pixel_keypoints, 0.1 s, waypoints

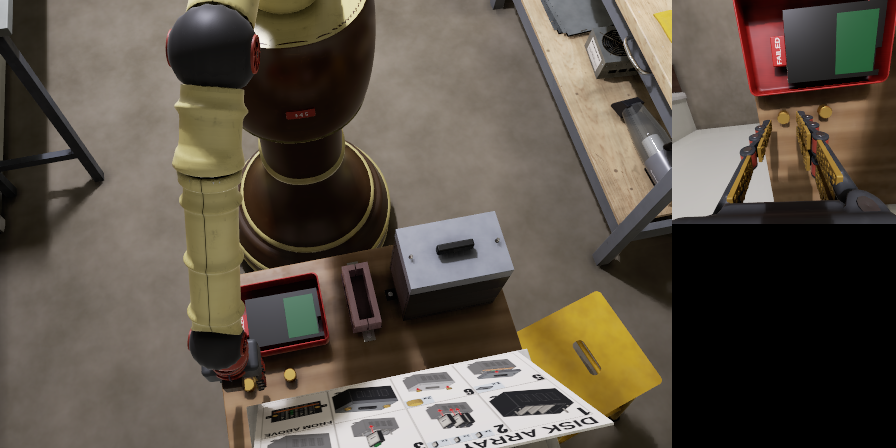R -170 288 1184, 1 42 91, 99 -12 4, 40. Base. Camera 1260, -2 -43 -90

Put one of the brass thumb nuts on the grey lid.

R400712517395735515425728515 B500499500
